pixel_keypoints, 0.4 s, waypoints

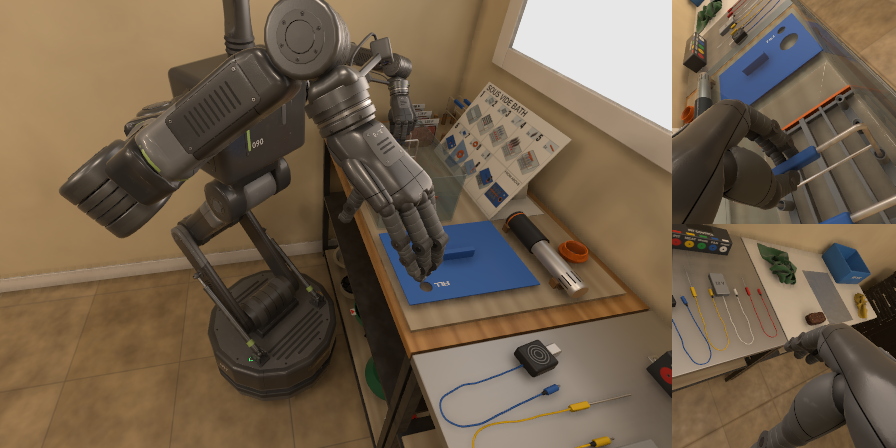R 59 14 429, -4 75 66, 78 43 -44, 96, tips 15 -12 123, 21 106 124, 4 106 125, -13 107 122, -28 104 102. L 188 -267 1164, -5 76 65, -22 -64 73, 7, tips 15 -35 124, 24 -57 126, 6 -58 125, -10 -42 56, -22 -42 51. Base. Camera 719, 4 -75 -66

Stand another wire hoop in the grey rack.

R565380500510485500593550500 L562325505556377502557381508t501487496i498508497m499506498r500499500l500500500 B500500500
